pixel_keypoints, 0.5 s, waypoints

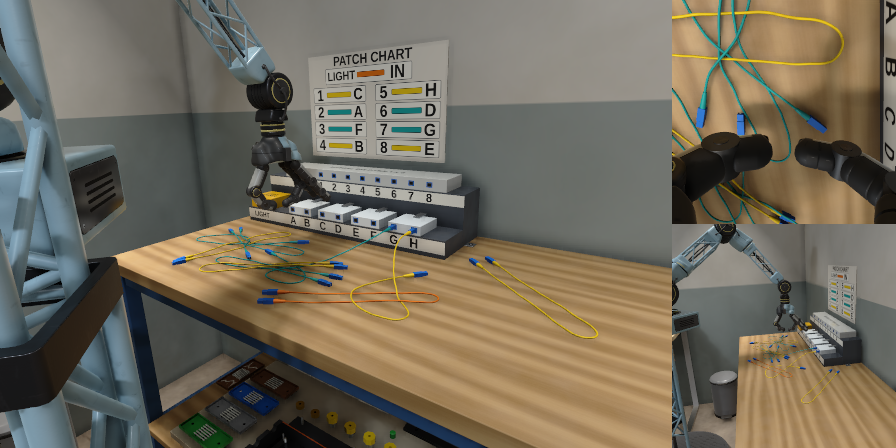R -141 -42 1047, 5 96 27, 80 -20 57, 16, tips 0 -21 158, 30 125 157, 0 18 160, -30 123 158. Base. Camera 347, -4 -96 -28

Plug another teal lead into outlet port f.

R452409515455482504457476524t500501500i500500500m500501500r500502498 B500500500
